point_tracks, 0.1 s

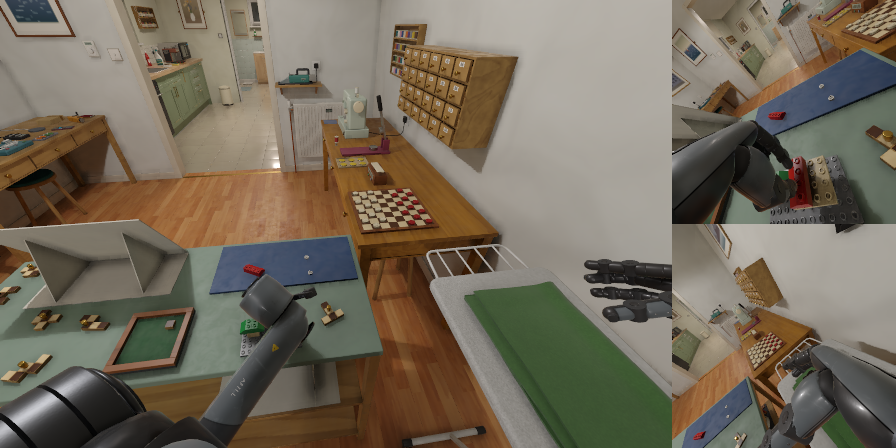R 366 90 356, -78 13 62, 57 -27 78, 96, tips 17 -13 122, 29 106 124, 6 107 125, -18 107 121. L -162 230 669, 0 80 60, 49 53 -70, 5, tips 17 -31 123, 25 -61 125, 6 -44 74, -13 -40 67. Camera 683, 0 -80 -60
0: (762.9, 292.3, 0.282)
1: (616.6, 312.4, 0.311)
2: (596.5, 271.4, 0.401)
3: (0.017, -0.013, 0.122)
4: (0.029, 0.106, 0.124)
5: (0.006, 0.107, 0.125)
6: (-0.018, 0.107, 0.121)
10: (263.3, 282.0, 0.597)
11: (272.8, 316.9, 0.661)
12: (269.8, 309.5, 0.678)
13: (0.017, -0.031, 0.123)
14: (0.025, -0.061, 0.125)
15: (0.006, -0.044, 0.074)
16: (-0.013, -0.040, 0.067)

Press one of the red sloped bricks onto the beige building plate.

0: (762.8, 292.2, 0.282)
1: (616.4, 312.3, 0.311)
2: (596.4, 271.4, 0.401)
10: (263.9, 285.0, 0.601)
11: (273.4, 319.5, 0.665)
12: (270.2, 311.8, 0.683)
14: (0.025, -0.062, 0.125)
